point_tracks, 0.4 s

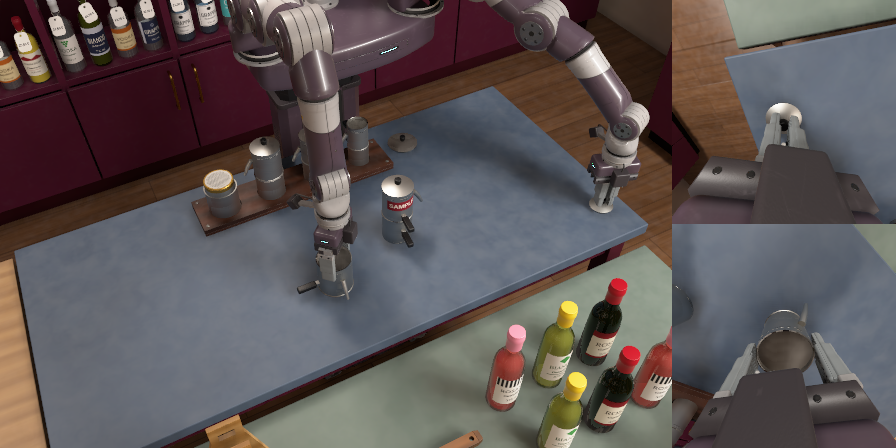R 0 75 1407, 5 69 72, -34 69 -64, 75. L 620 -59 1557, 5 69 73, -99 11 -3, 13. Base. Camera 1972, -5 -69 -73
0: (331.8, 219.1, 1.320)
1: (342.5, 242.7, 1.437)
2: (327.0, 275.8, 1.376)
10: (615.5, 158.4, 1.470)
11: (595.5, 198.2, 1.557)
12: (609.7, 196.7, 1.558)
base: (0.000, 0.000, 0.000)

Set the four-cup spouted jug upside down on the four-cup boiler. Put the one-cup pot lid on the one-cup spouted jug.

0: (330.9, 212.6, 1.311)
1: (341.7, 238.6, 1.425)
2: (326.0, 267.8, 1.371)
10: (614.9, 152.3, 1.457)
11: (597.6, 192.5, 1.544)
12: (606.1, 191.6, 1.545)
